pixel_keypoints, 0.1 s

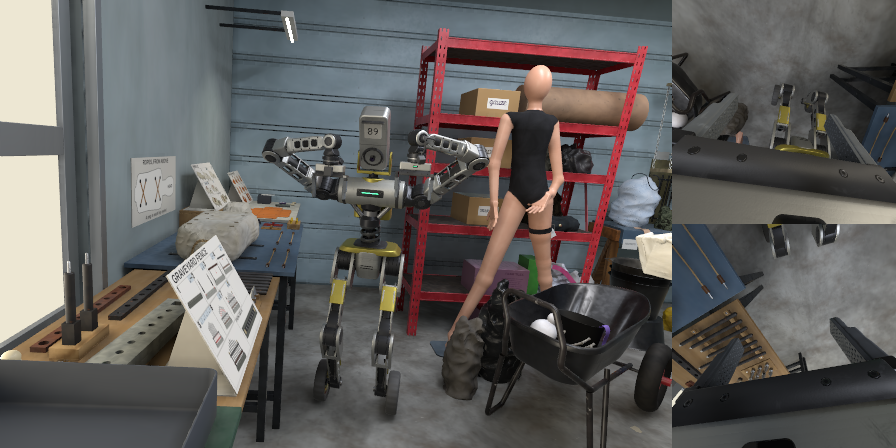R -29 -115 1663, -7 98 17, 97 10 -20, 110. L 283 -106 1550, -7 98 17, -98 -10 20, 110. Base. Camera 541, 7 -98 -17

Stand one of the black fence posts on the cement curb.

R494410500476453500508458500 B548501525
